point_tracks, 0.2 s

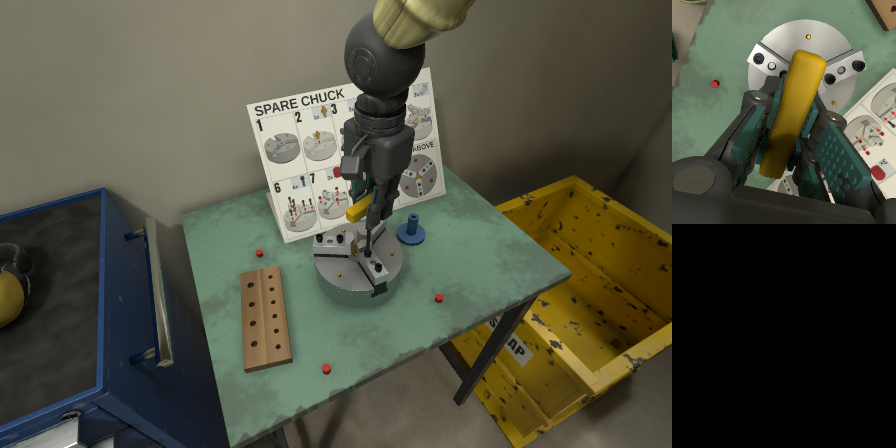R 58 -24 541, 2 69 72, -67 -52 52, 16. Camera 582, -4 -70 -71
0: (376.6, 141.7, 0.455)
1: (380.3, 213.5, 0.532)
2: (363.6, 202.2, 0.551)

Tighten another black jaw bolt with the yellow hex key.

0: (376.6, 136.4, 0.448)
1: (377.2, 206.8, 0.530)
2: (366.7, 201.0, 0.540)
